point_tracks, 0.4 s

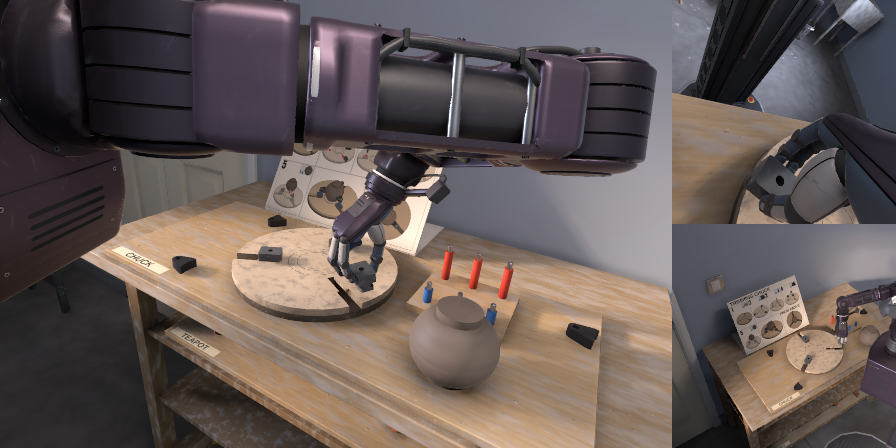R 37 70 612, 9 89 45, -93 23 -29, 24, tips 12 19 104, 19 56 105, 4 56 105, -8 36 47, -18 35 43. Base. Camera 1239, 5 -92 -40
0: (354.6, 196.2, 0.558)
1: (373.0, 265.5, 0.619)
2: (346.3, 273.4, 0.606)
3: (0.012, 0.019, 0.104)
4: (0.019, 0.056, 0.105)
5: (0.004, 0.056, 0.105)
6: (-0.008, 0.036, 0.047)
7: (-0.018, 0.035, 0.043)
base: (0.000, 0.000, 0.000)

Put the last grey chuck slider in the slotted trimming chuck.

0: (343.2, 207.6, 0.569)
1: (357.1, 274.4, 0.631)
2: (340.4, 280.8, 0.620)
3: (0.015, 0.048, 0.094)
4: (0.018, 0.040, 0.100)
5: (0.004, 0.043, 0.099)
6: (-0.008, 0.035, 0.047)
